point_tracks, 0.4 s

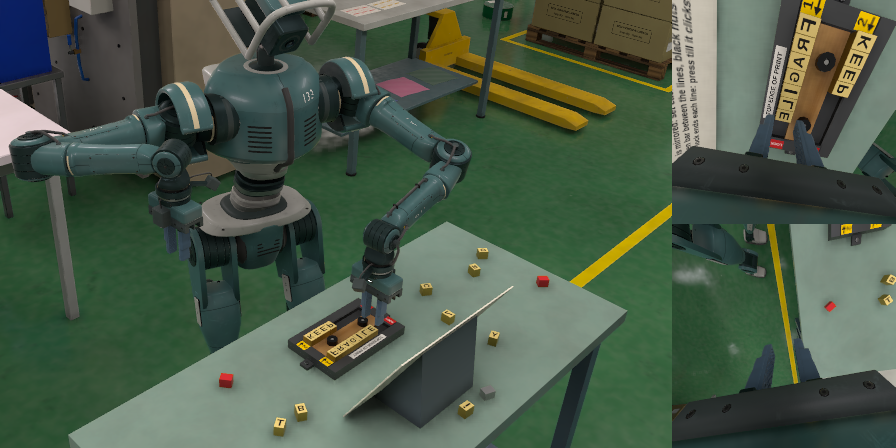R -321 53 1613, -5 85 52, 76 37 -53, 28. L 82 204 1768, -6 85 52, -72 -40 56, 28. Base. Camera 1163, 6 -85 -52
0: (173.6, 198.1, 1.550)
1: (169.2, 244.8, 1.626)
2: (184.9, 253.9, 1.600)
10: (376.5, 270.2, 1.705)
11: (363.7, 309.5, 1.781)
12: (379.9, 319.5, 1.754)
base: (0.000, 0.000, 0.000)

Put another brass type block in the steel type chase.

0: (173.7, 198.2, 1.550)
1: (169.3, 244.8, 1.625)
2: (184.9, 254.0, 1.600)
10: (376.4, 270.4, 1.706)
11: (363.6, 309.6, 1.782)
12: (379.8, 319.6, 1.755)
base: (0.000, 0.002, -0.037)
